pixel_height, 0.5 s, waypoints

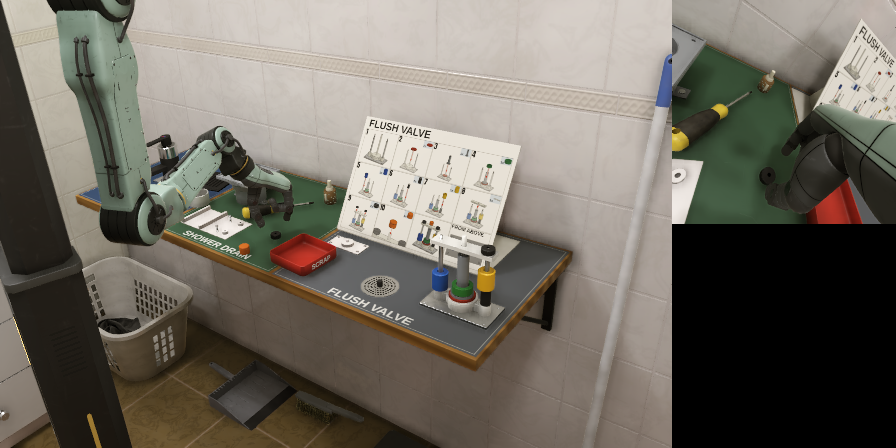R -201 745 1465, 0 100 0, 91 0 41, 31, tips 19 22 149, 20 90 150, 8 53 89, -13 48 79. Base. Camera 802, -3 47 88, 100 6 0

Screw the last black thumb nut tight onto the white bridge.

R275230021501500500486t500511500i501487500m500500500r500500500 B500500500
